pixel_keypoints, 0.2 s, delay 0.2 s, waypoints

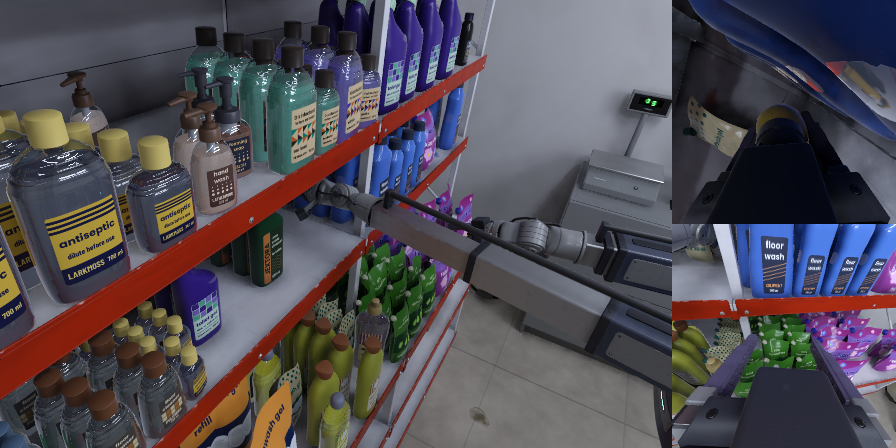R 286 23 1215, -67 -2 74, 70 -35 62, 80. L -170 -121 1273, -80 -22 55, 39 51 77, 51. Camera 701, 6 -84 -54

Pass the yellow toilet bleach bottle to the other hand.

R646513499595522499616501499 L475448490446447484435428488
